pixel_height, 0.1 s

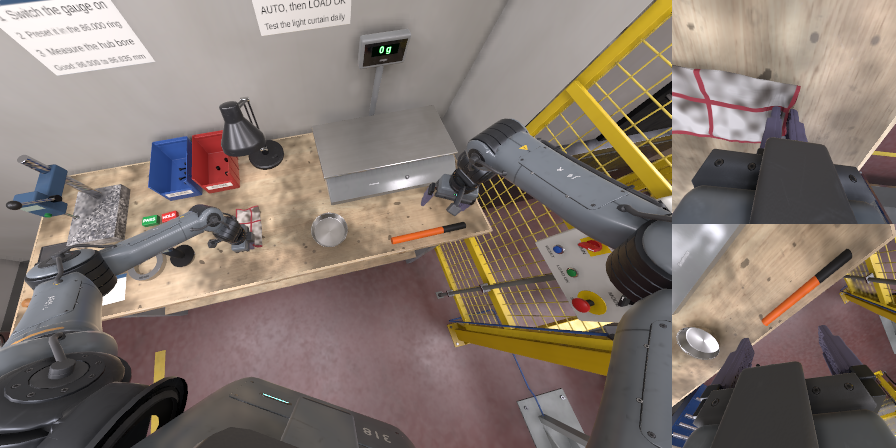R 329 634 311, 0 100 0, 96 0 -28, 94. L -353 888 253, 0 100 3, 15 3 -99, 12. Base. Camera 902, 0 93 36, 100 0 0

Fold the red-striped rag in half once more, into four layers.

R440204268 L249244012501500500494 B500500500
